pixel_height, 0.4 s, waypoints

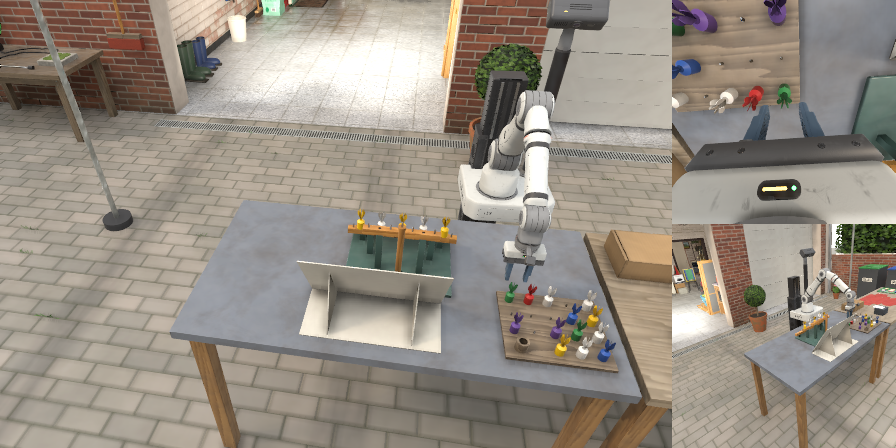R 540 1010 1008, 0 100 0, -99 0 16, 42. Base. Camera 1126, -1 62 78, 100 1 0

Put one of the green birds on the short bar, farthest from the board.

R509295030500500500500 B500500500
